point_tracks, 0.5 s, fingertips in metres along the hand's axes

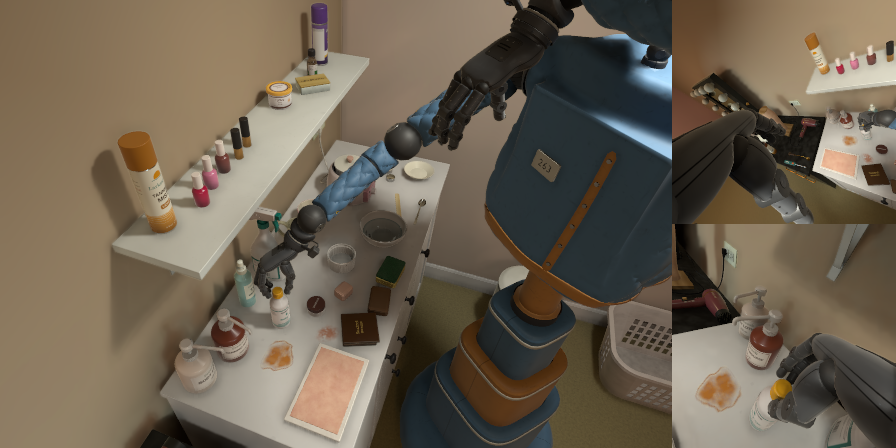R -155 175 1185, 4 88 48, -99 9 -9, 32, tips 17 22 124, 26 70 125, 6 71 124, -14 66 121. L 209 -159 701, 0 73 69, 89 -32 34, 96, tips 17 13 122, 29 -106 124, 6 -107 125, -18 -107 121. Camera 1085, 0 -73 -69
0: (271.4, 250.8, 1.127)
1: (286.1, 288.5, 1.187)
2: (266.2, 290.5, 1.182)
3 thumb: (0.017, 0.022, 0.124)
4 index: (0.026, 0.070, 0.125)
5 middle: (0.006, 0.071, 0.124)
6 ring: (-0.014, 0.066, 0.121)
10: (487.6, 43.9, 0.619)
11: (498.1, 112.4, 0.720)
12: (439.5, 130.3, 0.681)
13 thumb: (0.017, 0.013, 0.122)
14 index: (0.029, -0.106, 0.124)
15 middle: (0.006, -0.107, 0.125)
16 ring: (-0.018, -0.107, 0.121)

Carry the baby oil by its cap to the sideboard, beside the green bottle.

0: (278.8, 236.8, 1.080)
1: (305.5, 275.5, 1.143)
2: (261.2, 280.0, 1.133)
3 thumb: (0.016, -0.009, 0.123)
4 index: (0.029, 0.102, 0.125)
5 middle: (0.006, 0.103, 0.125)
6 ring: (-0.018, 0.102, 0.121)
10: (487.8, 43.7, 0.619)
11: (498.2, 112.2, 0.721)
12: (439.5, 130.0, 0.682)
